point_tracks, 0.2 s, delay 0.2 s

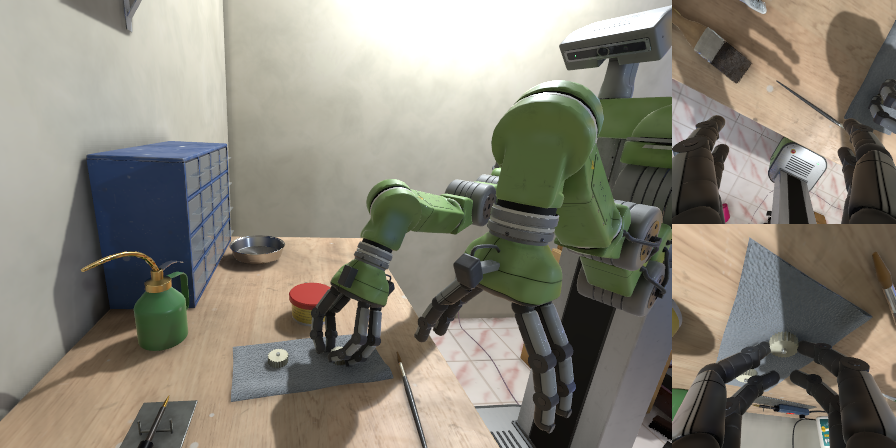R -3 203 540, -39 92 -8, 71 24 -66, 27, tips 18 -21 146, 18 22 146, -18 14 144, -18 -13 144. L 166 156 378, -13 96 24, -56 -27 78, 126, tips 18 74 147, 18 -74 147, -18 -74 147, -18 74 147. Camera 376, 5 -96 -29
0: (361.9, 279.8, 0.550)
1: (323.1, 342.5, 0.556)
2: (343.9, 357.0, 0.524)
3: (0.018, -0.021, 0.146)
4: (0.018, 0.022, 0.146)
5: (-0.018, 0.014, 0.144)
6: (-0.018, -0.013, 0.144)
10: (509.5, 262.0, 0.349)
11: (431.6, 328.4, 0.436)
12: (552.0, 407.1, 0.321)
13: (0.018, 0.074, 0.147)
14: (0.018, -0.074, 0.147)
15: (-0.018, -0.074, 0.147)
16: (-0.018, 0.074, 0.147)

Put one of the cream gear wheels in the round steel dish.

0: (363.3, 265.5, 0.542)
1: (327.1, 331.2, 0.543)
2: (341.5, 340.8, 0.522)
3: (0.018, -0.015, 0.145)
4: (0.018, 0.012, 0.144)
5: (-0.018, 0.013, 0.144)
6: (-0.018, -0.012, 0.143)
10: (509.5, 262.1, 0.350)
11: (431.6, 328.4, 0.436)
12: (552.0, 407.2, 0.321)
